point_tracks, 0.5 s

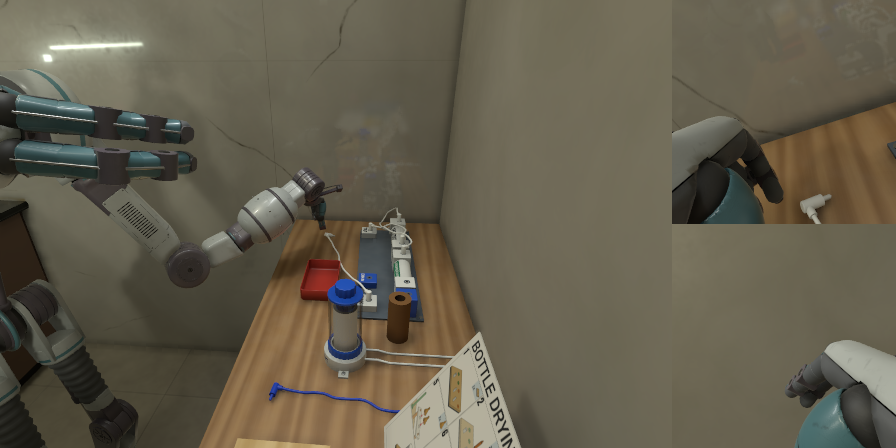R -184 -82 346, 63 -15 76, 76 27 -59, 119, tips 21 -14 152, 30 130 154, 6 130 155. L -53 5 1471, 15 87 47, 15 45 -88, 13, tips 24 -35 133, 26 -82 135, 9 -54 93. Base. Camera 724, -1 -90 -44
0: (-61.0, 123.9, 0.255)
1: (97.2, 121.3, 0.387)
2: (168.9, 141.9, 0.305)
3: (0.021, -0.014, 0.152)
4: (0.030, 0.130, 0.154)
5: (0.006, 0.130, 0.155)
10: (315.3, 195.7, 1.414)
11: (321.4, 226.3, 1.456)
12: (320.4, 222.3, 1.485)
13: (0.024, -0.035, 0.133)
14: (0.026, -0.082, 0.135)
15: (0.009, -0.054, 0.093)
base: (0.000, 0.000, 0.000)

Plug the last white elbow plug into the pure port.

0: (-61.0, 124.0, 0.255)
1: (97.1, 121.4, 0.387)
2: (168.9, 141.9, 0.305)
10: (312.5, 202.7, 1.449)
11: (322.1, 231.0, 1.496)
12: (319.4, 227.4, 1.523)
13: (0.024, -0.034, 0.133)
